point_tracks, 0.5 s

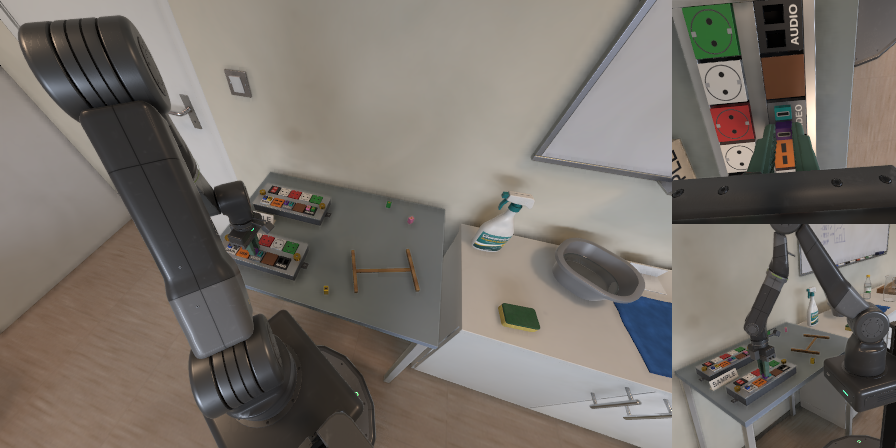R -268 81 809, -1 67 74, -30 70 -64, 16. Base. Head -43 50. Camera 737, 0 -64 -76
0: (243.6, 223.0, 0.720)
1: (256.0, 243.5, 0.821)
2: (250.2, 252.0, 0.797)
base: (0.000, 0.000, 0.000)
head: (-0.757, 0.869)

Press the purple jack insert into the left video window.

0: (243.1, 228.3, 0.732)
1: (256.1, 248.1, 0.831)
2: (251.9, 254.8, 0.814)
